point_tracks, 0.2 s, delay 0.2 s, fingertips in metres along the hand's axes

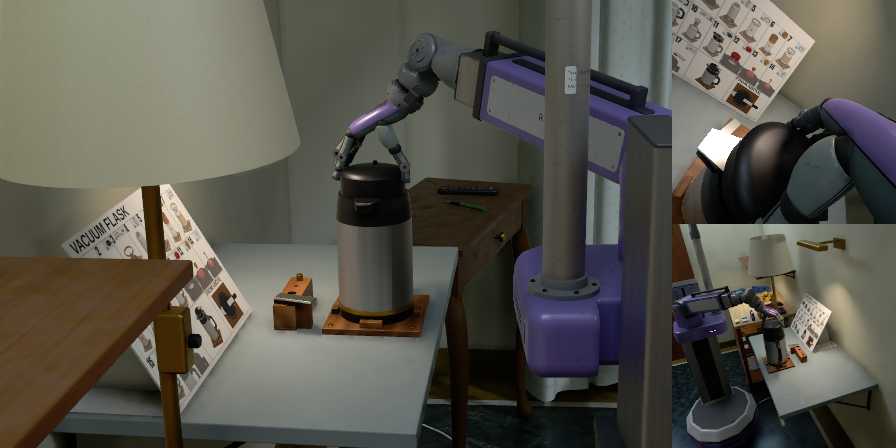R 58 -83 1794, 4 96 27, -95 -4 30, 93, tips 16 -15 120, 21 106 118, 4 106 123, -12 102 119, -28 98 100. Base. Camera 694, -4 -96 -28
0: (366.3, 105.2, 1.761)
1: (400.8, 175.7, 1.777)
2: (337.3, 173.8, 1.811)
3 thumb: (0.016, -0.015, 0.120)
4 index: (0.021, 0.106, 0.118)
5 middle: (0.004, 0.106, 0.123)
6 ring: (-0.012, 0.102, 0.119)
7 little: (-0.028, 0.098, 0.100)
base: (0.000, 0.000, 0.000)

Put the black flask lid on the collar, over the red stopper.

0: (367.0, 105.7, 1.762)
1: (401.0, 175.8, 1.781)
2: (337.6, 174.7, 1.807)
3 thumb: (0.011, -0.004, 0.121)
4 index: (0.020, 0.094, 0.121)
5 middle: (0.005, 0.099, 0.124)
6 ring: (-0.011, 0.095, 0.121)
7 little: (-0.028, 0.098, 0.101)
